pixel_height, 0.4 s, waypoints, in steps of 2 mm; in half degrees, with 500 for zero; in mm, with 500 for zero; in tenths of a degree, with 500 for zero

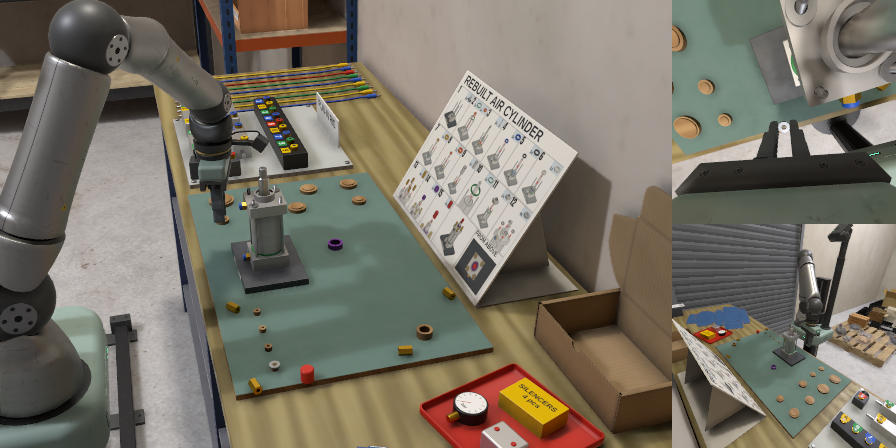R -226 704 1304, 0 100 0, 4 0 -100, 16. Base. Camera 1667, 0 49 87, 100 1 0

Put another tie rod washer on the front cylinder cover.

R224174523500537501498
